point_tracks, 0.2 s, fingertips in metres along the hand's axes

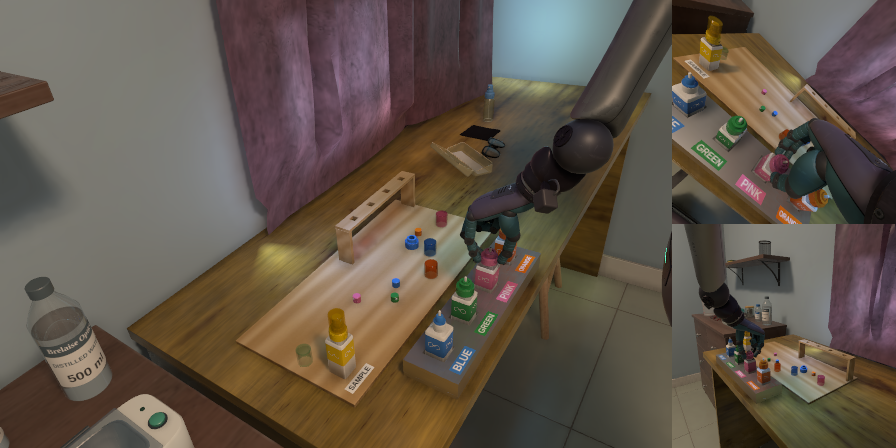R 258 51 868, 10 84 54, -88 -18 44, 23, tips 15 25 125, 24 62 126, 6 63 126, -10 40 66, -21 39 60. Base. Camera 635, -9 -84 -54
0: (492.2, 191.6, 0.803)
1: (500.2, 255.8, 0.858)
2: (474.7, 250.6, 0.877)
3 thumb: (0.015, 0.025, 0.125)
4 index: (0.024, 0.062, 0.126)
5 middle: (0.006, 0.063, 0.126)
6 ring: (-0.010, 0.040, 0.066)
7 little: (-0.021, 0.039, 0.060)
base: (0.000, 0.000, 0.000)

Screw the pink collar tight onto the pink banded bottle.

0: (492.4, 192.0, 0.803)
1: (495.4, 255.1, 0.862)
2: (479.6, 251.9, 0.874)
3 thumb: (0.016, 0.040, 0.121)
4 index: (0.023, 0.059, 0.124)
5 middle: (0.006, 0.059, 0.123)
6 ring: (-0.010, 0.040, 0.063)
7 little: (-0.021, 0.039, 0.057)
